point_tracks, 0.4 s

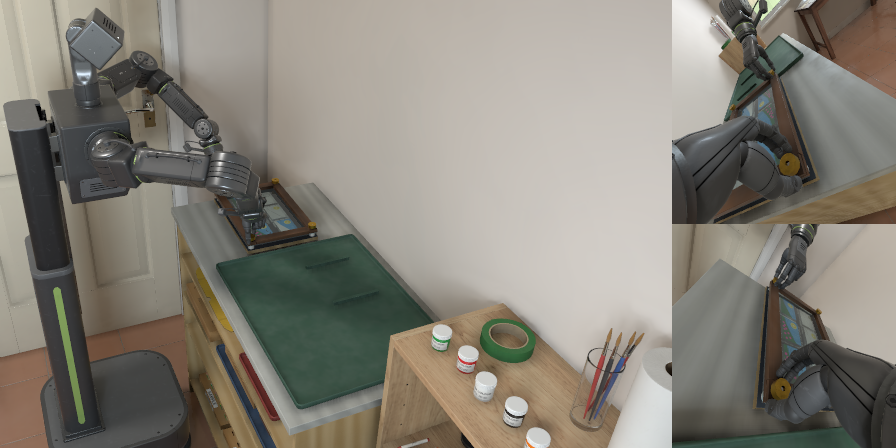R -256 37 2032, -7 85 52, 4 -52 86, 30, tips 13 18 105, 20 59 105, 5 60 105, -8 35 47, -19 35 43. L -388 -116 2266, -6 85 52, -61 -45 65, 30, tips 12 -18 104, 20 -60 105, 5 -60 105, -8 -34 52, -18 -34 47. Base. Camera 2000, 6 -85 -52
0: (249.0, 200.5, 1.970)
1: (247.7, 240.0, 2.011)
2: (250.2, 231.2, 2.053)
3: (0.013, 0.018, 0.105)
4: (0.020, 0.059, 0.105)
5: (0.005, 0.060, 0.105)
6: (-0.008, 0.035, 0.047)
7: (-0.019, 0.035, 0.043)
10: (217.3, 155.6, 2.203)
11: (214.6, 185.1, 2.282)
12: (222.1, 191.3, 2.249)
13: (0.012, -0.018, 0.104)
14: (0.020, -0.060, 0.105)
15: (0.005, -0.060, 0.105)
16: (-0.008, -0.034, 0.052)
17: (-0.018, -0.034, 0.047)
base: (0.000, 0.000, 0.000)

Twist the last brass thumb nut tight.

0: (250.1, 200.4, 1.969)
1: (251.7, 239.9, 2.011)
2: (249.0, 230.9, 2.052)
4: (0.020, 0.060, 0.105)
6: (-0.008, 0.034, 0.052)
7: (-0.018, 0.034, 0.047)
10: (217.3, 155.6, 2.202)
11: (212.7, 185.8, 2.276)
12: (223.9, 190.6, 2.253)
13: (0.012, -0.017, 0.105)
16: (-0.008, -0.034, 0.055)
